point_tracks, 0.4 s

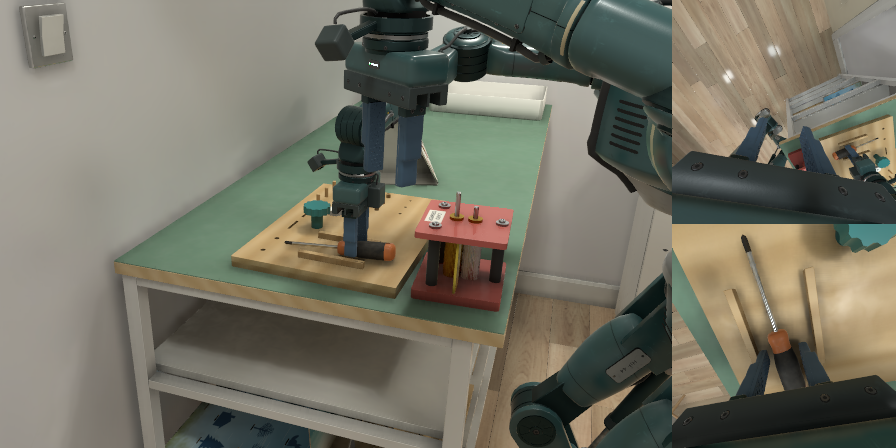R 35 35 1128, -1 92 39, 38 -35 86, 41. L 56 -60 675, -1 92 39, -53 -34 78, 46. Base. Camera 1310, 1 -92 -39
0: (356.5, 177.3, 1.082)
1: (348.7, 249.7, 1.102)
2: (361.1, 236.3, 1.154)
10: (394.0, 47.4, 0.628)
11: (370.2, 157.3, 0.701)
12: (408.0, 174.5, 0.649)
base: (0.000, 0.000, 0.000)

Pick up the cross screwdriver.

0: (356.5, 182.1, 1.084)
1: (349.8, 254.5, 1.103)
2: (360.1, 240.5, 1.157)
10: (393.7, 47.7, 0.628)
11: (369.9, 157.6, 0.701)
12: (407.7, 174.8, 0.650)
